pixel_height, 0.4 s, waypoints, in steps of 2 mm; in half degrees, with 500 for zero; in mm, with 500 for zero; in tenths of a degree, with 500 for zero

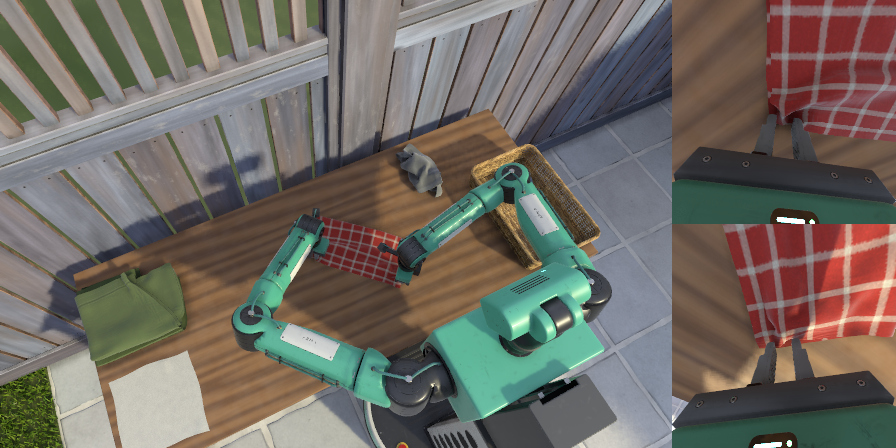R 236 1504 524, 0 100 -2, 32 2 95, 21. L -70 1505 604, 0 100 -1, 94 -1 -35, 22. Base. Camera 2326, 1 90 43, 100 -1 0

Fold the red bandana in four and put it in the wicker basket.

R401278412501501500522 L308252411500500500522 B500500500
